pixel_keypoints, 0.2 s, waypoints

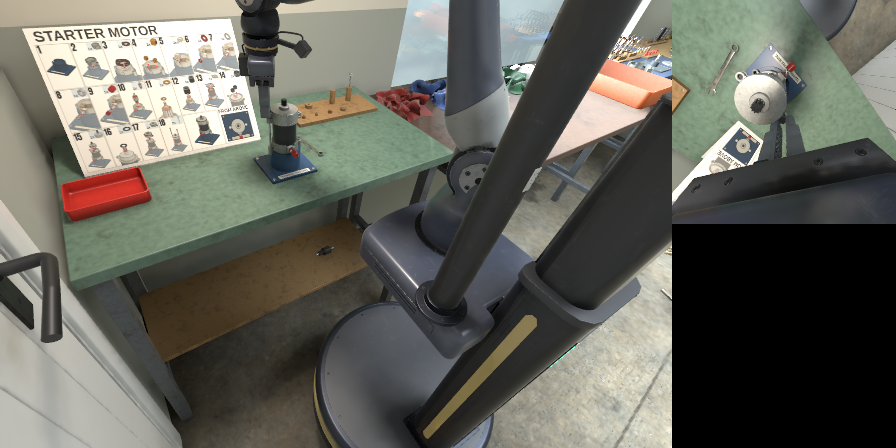R -156 -251 747, -8 72 68, 11 69 -72, 9. Base. Camera 1353, 9 -72 -69

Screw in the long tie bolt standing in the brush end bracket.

R425244498427325500432336497
